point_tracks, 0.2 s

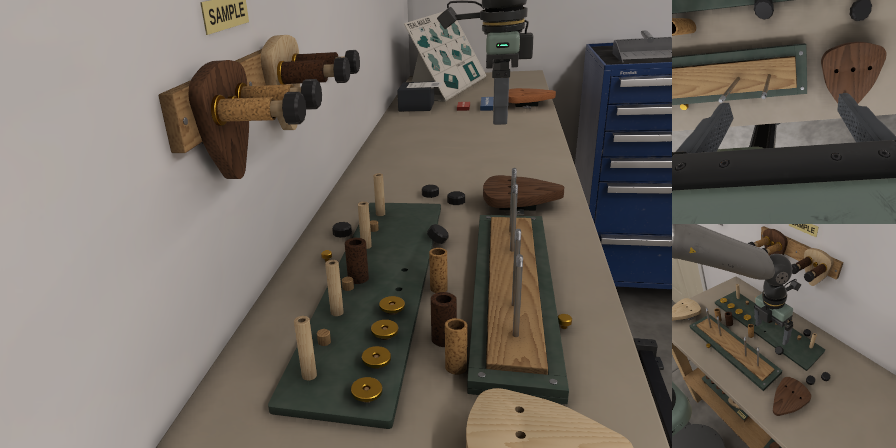R 271 -193 928, 9 90 42, 26 -43 86, 110. Base. Camera 482, -9 -90 -42
0: (502.0, 29.5, 0.877)
1: (499.4, 116.4, 0.872)
2: (499.6, 96.4, 0.984)
base: (0.000, 0.000, 0.000)

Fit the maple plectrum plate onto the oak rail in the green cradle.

0: (501.4, 29.8, 0.879)
1: (498.8, 116.5, 0.873)
2: (499.1, 96.7, 0.986)
base: (0.001, 0.016, 0.000)
